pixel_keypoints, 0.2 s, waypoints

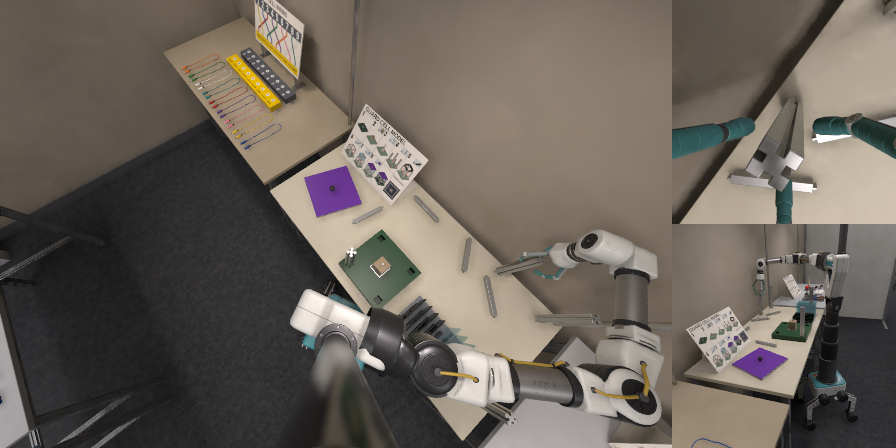R 758 148 931, 10 29 95, -71 69 -14, 58, tips 0 -36 200, 31 18 200, -31 18 199. Base. Head 24 69. Camera 1993, -1 -36 -93

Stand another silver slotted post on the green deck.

R708552544692547539679570538t500500499i500500500m500500500
